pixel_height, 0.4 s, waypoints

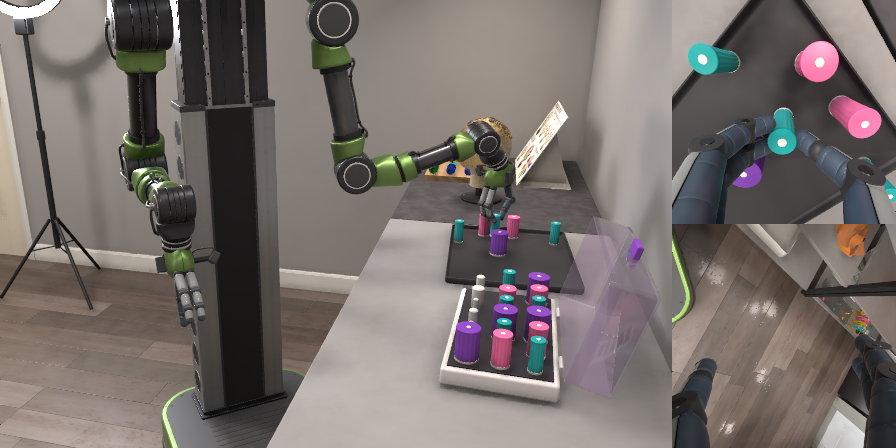R -301 603 1154, 21 87 -45, 37 -49 -79, 126, tips 0 -75 146, 12 74 147, -12 74 147. L 443 549 1650, 0 100 0, 87 0 49, 17, tips 0 18 145, 12 -16 147, -12 -16 147. Base. Camera 636, 0 33 94, 100 0 0

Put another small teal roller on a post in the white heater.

R188316033i500500500m500500500 L498198156501516501485t500489496i500510496m500508497 B500500500
